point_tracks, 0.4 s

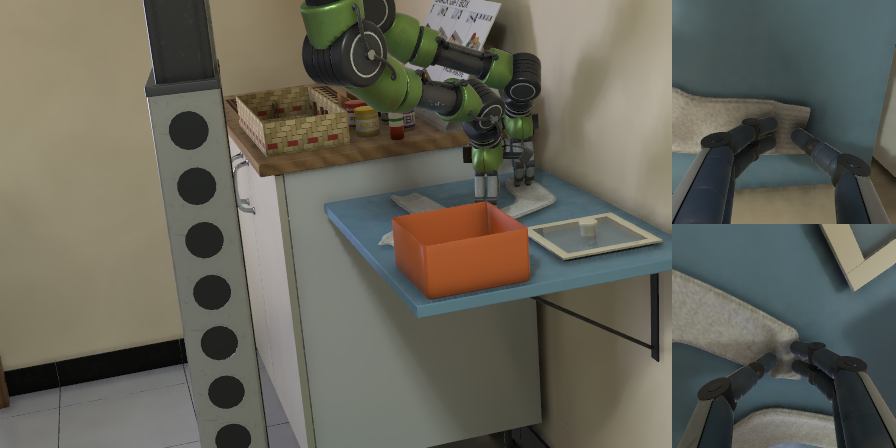R 295 -20 1971, 10 95 29, -30 31 -90, 14, tips 0 -16 145, 12 15 146, -12 15 146. L 390 -99 2192, 11 95 29, -5 -29 96, 14, tips 0 16 145, 12 -15 146, -12 -15 146. Base. Camera 611, -10 -95 -30
0: (486.7, 151.0, 1.936)
1: (491.8, 209.8, 1.987)
2: (488.9, 215.2, 1.956)
3: (0.000, -0.016, 0.145)
4: (0.012, 0.015, 0.146)
5: (-0.012, 0.015, 0.146)
10: (516.7, 120.5, 2.157)
11: (518.1, 174.2, 2.208)
12: (521.7, 178.2, 2.176)
13: (0.000, 0.016, 0.145)
14: (0.012, -0.015, 0.146)
15: (-0.012, -0.015, 0.146)
base: (0.000, 0.000, 0.000)

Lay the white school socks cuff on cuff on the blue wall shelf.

0: (487.0, 150.6, 1.942)
1: (492.0, 210.2, 1.987)
2: (490.1, 213.6, 1.967)
3: (0.000, -0.010, 0.145)
4: (0.012, 0.008, 0.146)
5: (-0.012, 0.007, 0.146)
10: (517.4, 122.1, 2.151)
11: (519.4, 176.6, 2.197)
12: (521.9, 179.3, 2.175)
13: (0.000, 0.010, 0.145)
14: (0.012, -0.009, 0.146)
15: (-0.012, -0.009, 0.146)
